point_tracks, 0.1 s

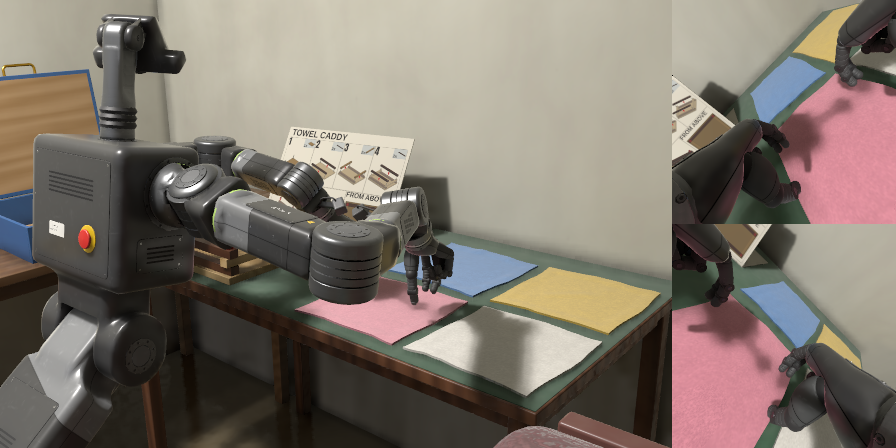R 167 131 1387, 2 96 29, 54 -26 80, 51, tips 15 14 124, 24 80 125, 6 80 125, -10 40 66, -21 39 60. L 28 93 1508, 3 96 29, -79 20 -58, 51, tips 15 -14 124, 24 -80 125, 7 -80 125, -10 -41 66, -21 -39 59. Base. Camera 1349, -3 -96 -29
0: (421.9, 231.6, 1.353)
1: (412.9, 296.8, 1.359)
2: (429.1, 284.7, 1.416)
3: (0.015, 0.014, 0.124)
4: (0.024, 0.080, 0.125)
5: (0.006, 0.080, 0.125)
6: (-0.010, 0.040, 0.066)
7: (-0.021, 0.039, 0.060)
10: (346.9, 212.4, 1.473)
11: (334.7, 271.1, 1.487)
12: (361.2, 263.3, 1.528)
13: (0.015, -0.014, 0.124)
14: (0.024, -0.080, 0.125)
15: (0.007, -0.080, 0.125)
16: (-0.010, -0.041, 0.066)
17: (-0.021, -0.039, 0.059)
base: (0.000, 0.000, 0.000)

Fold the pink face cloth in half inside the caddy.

0: (421.9, 232.2, 1.353)
1: (412.9, 297.4, 1.359)
2: (429.1, 285.2, 1.416)
5: (0.006, 0.079, 0.125)
10: (347.0, 213.2, 1.474)
11: (334.9, 271.9, 1.488)
12: (361.3, 264.0, 1.529)
16: (-0.010, -0.041, 0.065)
